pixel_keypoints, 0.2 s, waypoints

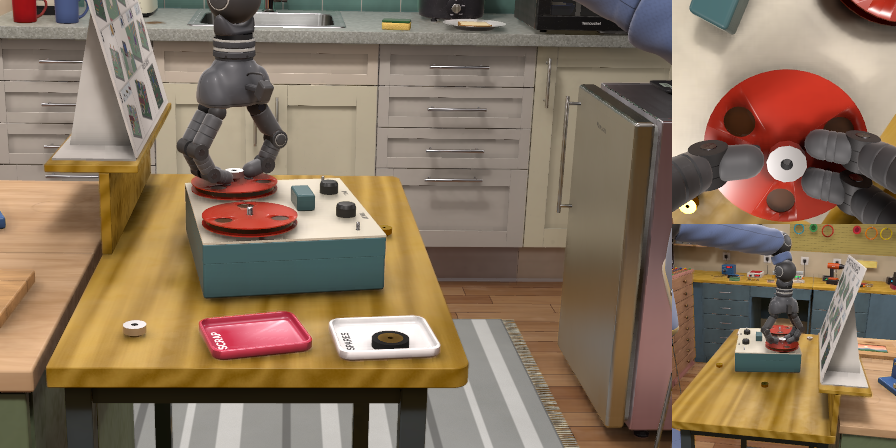R -147 -65 1632, -2 96 29, -82 15 -56, 27, tips 0 -26 158, 15 24 160, -15 24 160. Base. Camera 512, 2 -96 -29

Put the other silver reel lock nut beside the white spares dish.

R399309499414431493385432504t500500500i500500500m500500500 B500500500
